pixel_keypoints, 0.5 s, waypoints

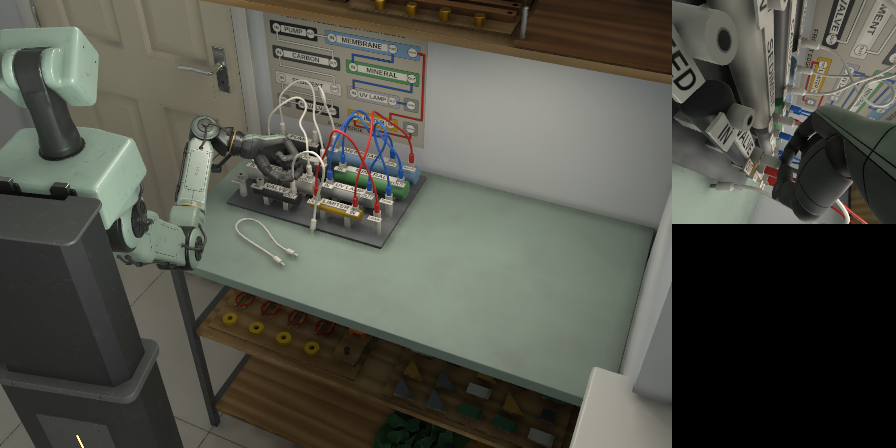R -103 -114 1889, 66 72 -22, 70 -48 53, 0, tips 22 47 128, 25 66 130, 8 54 79, -13 50 71. Base. Camera 1249, -4 -76 -65

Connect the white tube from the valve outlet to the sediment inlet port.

R429384501454436500463428503t500488501i498513500m500498511r500498508 B500500500
